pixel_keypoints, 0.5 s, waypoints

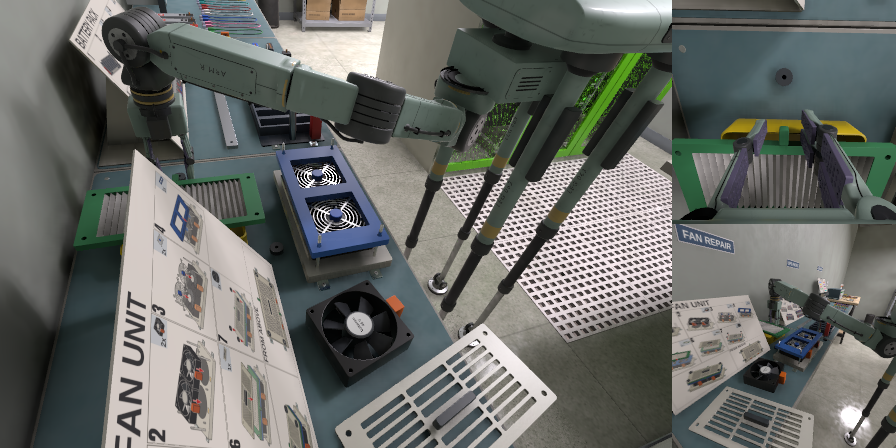R -318 -104 698, -10 71 70, 94 -16 29, 43. Base. Camera 513, 9 -71 -70

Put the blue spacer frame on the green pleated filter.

R328303456326399456361389467 B499500500
